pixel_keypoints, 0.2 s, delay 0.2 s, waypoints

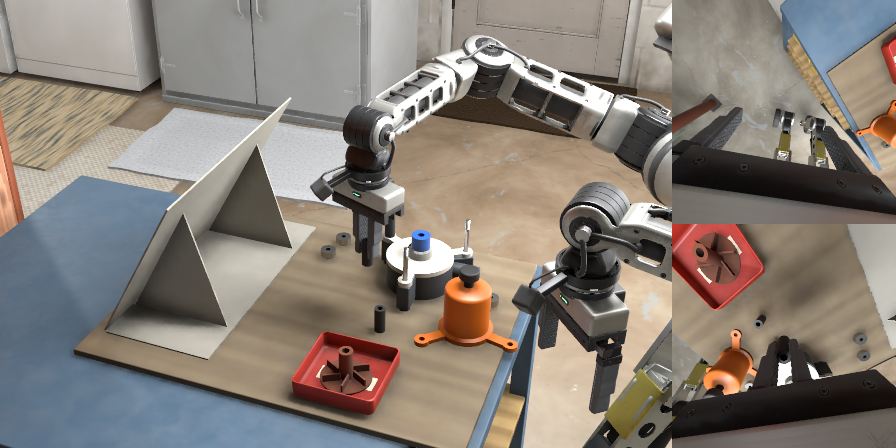R 50 37 1506, 1 85 52, -72 -36 60, 16. L 278 170 1109, 1 85 52, -31 -50 81, 110. Base. Camera 963, -1 -85 -52

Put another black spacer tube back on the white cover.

R562387487564491490555485484 L747590499 B500500500
